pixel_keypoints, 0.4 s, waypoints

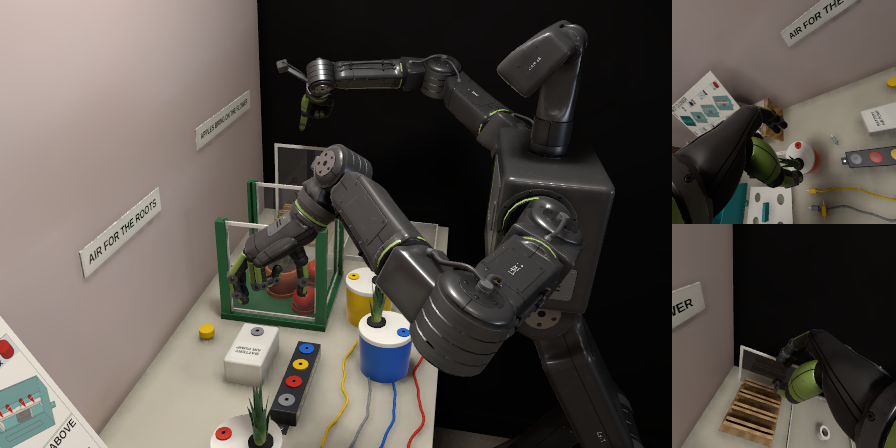R -85 -277 1649, -32 73 61, 26 -55 79, 24, tips 15 27 124, 24 67 125, 7 67 125, -10 40 66, -22 39 59. L -97 103 928, -1 90 44, 99 -6 13, 73, tips 15 -3 124, 24 -91 125, 6 -91 125, -10 -40 66, -22 -40 59. Base. Camera 835, 2 -90 -44

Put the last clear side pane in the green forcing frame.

R485314566471371566474363561t500502500i500499500m500500500r500500500l501500500 L433493502467594502404601501t500500500i500500500m500500500r500500499l500500500 B500500500
